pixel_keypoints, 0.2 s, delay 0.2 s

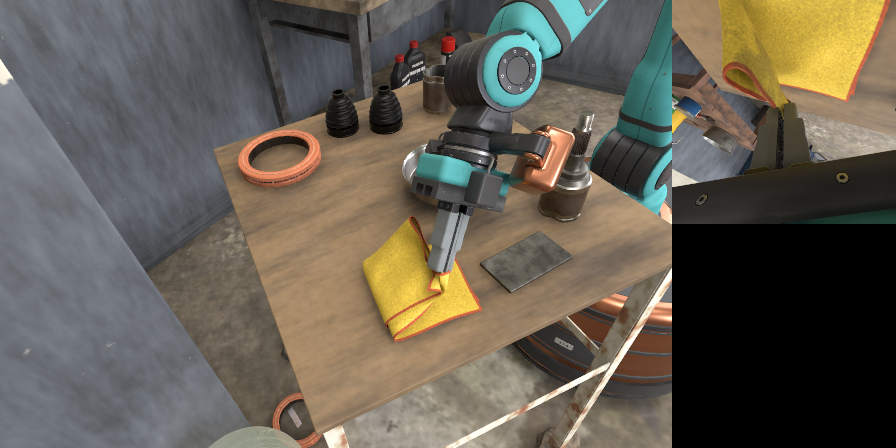R 128 45 528, -22 96 14, 85 12 50, 3. Camera 1297, -13 -71 -69

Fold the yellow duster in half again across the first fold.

R651418505615559505626562502
